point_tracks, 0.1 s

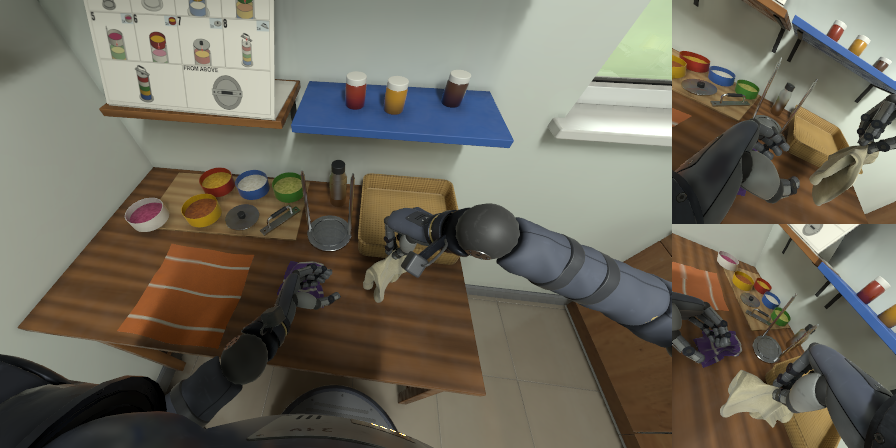R 119 53 548, -6 57 82, -53 -71 46, 0, tips 15 36 125, 22 50 125, 4 53 126, -12 47 122, -27 49 110. L -14 134 582, 85 1 53, 35 74 -58, 41, tips 15 -19 125, 21 -74 126, 4 -75 126, -13 -75 122, -28 -77 110. Base. Head 8 52. Camera 696, 0 -62 -79
0: (408.2, 214.1, 0.450)
1: (394.9, 252.2, 0.544)
2: (388.8, 245.0, 0.553)
3: (0.015, 0.036, 0.125)
4: (0.022, 0.050, 0.125)
5: (0.004, 0.053, 0.126)
6: (-0.012, 0.047, 0.122)
7: (-0.027, 0.049, 0.110)
10: (276.4, 290.2, 0.518)
11: (333.5, 295.8, 0.564)
12: (324.3, 271.9, 0.599)
13: (0.015, -0.019, 0.125)
14: (0.021, -0.074, 0.126)
15: (0.004, -0.075, 0.126)
16: (-0.013, -0.075, 0.122)
17: (-0.028, -0.077, 0.110)
base: (0.000, 0.000, 0.000)
head: (0.140, 0.908)

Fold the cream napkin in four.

0: (411.5, 217.1, 0.452)
1: (396.1, 253.8, 0.546)
2: (389.5, 246.8, 0.554)
3: (0.017, 0.056, 0.119)
4: (0.020, 0.041, 0.122)
5: (0.004, 0.047, 0.123)
10: (276.3, 290.2, 0.518)
11: (333.4, 295.7, 0.564)
12: (324.3, 271.9, 0.599)
14: (0.021, -0.075, 0.126)
17: (-0.027, -0.077, 0.110)
head: (0.142, 0.908)
